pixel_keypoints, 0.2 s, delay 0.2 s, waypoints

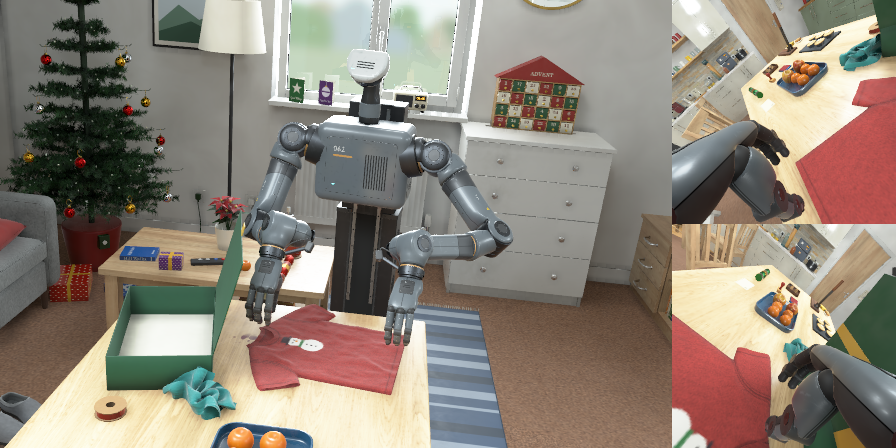R -170 223 1708, -8 94 33, -22 31 -93, 49, tips 17 15 123, 27 80 125, 6 81 125, -16 80 121. L 143 264 1656, -8 94 34, 22 -31 92, 53, tips 17 -11 124, 27 -82 125, 6 -81 125, -16 -80 121. Base. Camera 917, 7 -94 -34

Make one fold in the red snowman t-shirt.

R433581505434637503427653507t500508500i500497500m500498500r500498500 L561607507557664504553683508t500497500i500503500m500502500r500501500 B500500500
